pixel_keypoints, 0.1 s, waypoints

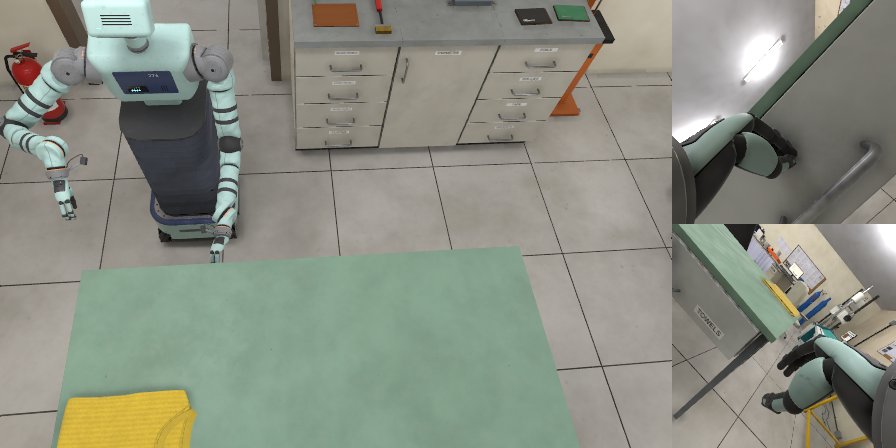R -858 -42 1594, -1 69 72, 21 71 -68, 37, tips 13 15 105, 18 64 106, 3 64 106. L -414 157 1685, -3 99 15, -6 -15 99, 0, tips 11 -36 103, 18 -42 105, 3 -41 104. Base. Camera 2289, 6 -49 -87

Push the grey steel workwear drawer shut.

R224438500240470502237491498t499499500i500500500 L380519497381569498380571498t501499500i500501500m500498501 B500500500
